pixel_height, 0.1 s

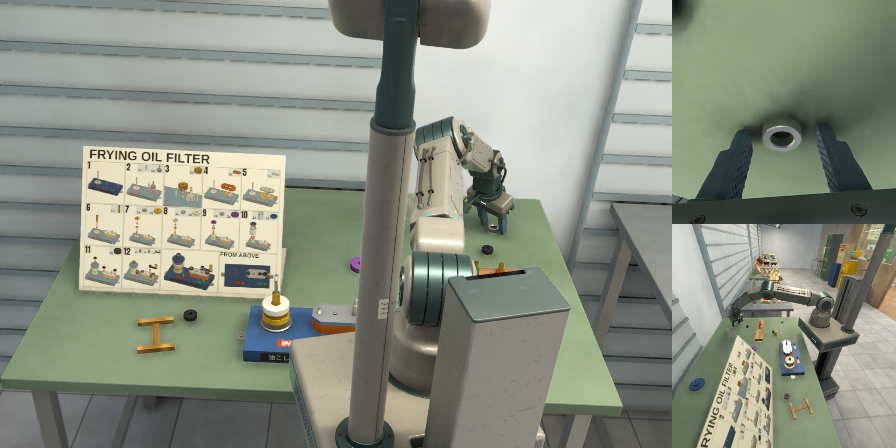R 452 1045 1657, 28 93 25, -69 1 72, 49. Base. Camera 1060, 2 54 84, 100 -4 0

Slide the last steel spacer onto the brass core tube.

R492224014500500500473 B500500500
